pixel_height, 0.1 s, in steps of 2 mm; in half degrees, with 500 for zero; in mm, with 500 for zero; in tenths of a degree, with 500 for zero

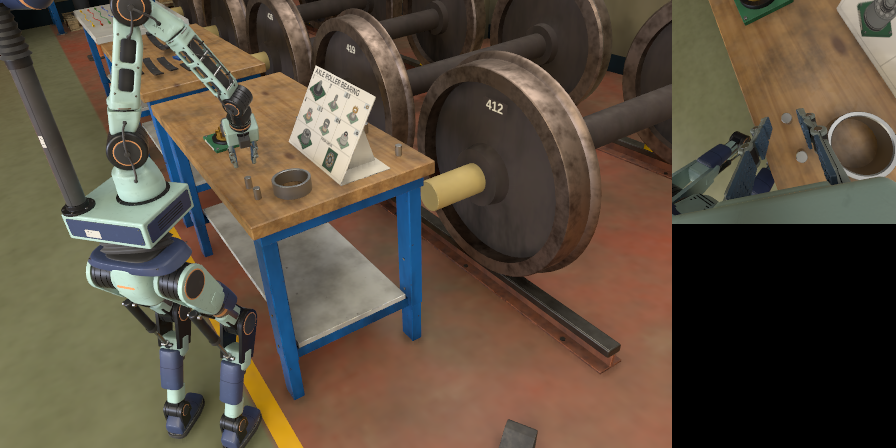R -367 764 1587, -16 86 48, 95 0 32, 46. Base. Camera 1730, -5 55 84, 100 9 0

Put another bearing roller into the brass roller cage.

R244160479
